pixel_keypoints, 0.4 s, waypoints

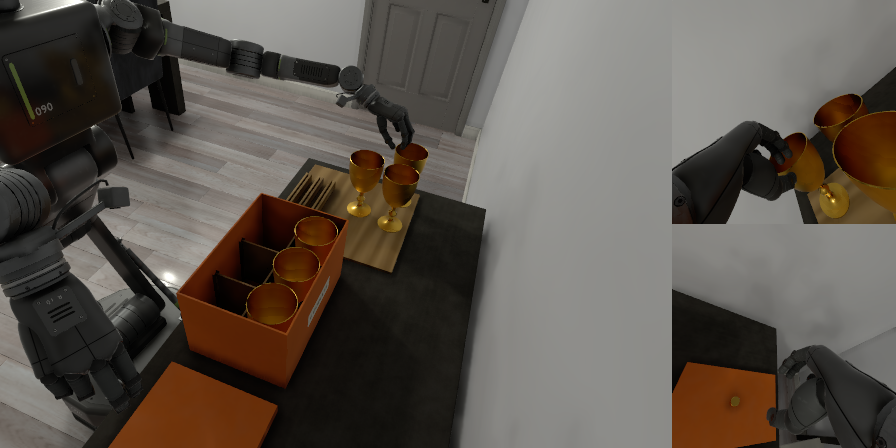R -264 175 503, -9 74 67, 70 52 -48, 52, tips 15 14 124, 24 80 125, 6 80 125, -10 40 66, -22 39 60. L 177 -227 1218, 29 84 46, -81 -4 58, 19, tips 15 -30 124, 24 -64 125, 6 -63 126, -10 -40 66, -21 -39 59. Base. Camera 826, 9 -74 -67

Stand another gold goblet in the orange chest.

R245629500263690500291753501t500500500i500499500m500500500r500500500l501500500 L550330511556390508563389515t500493500i500508500m500510500r500500500l501501499 B500500500
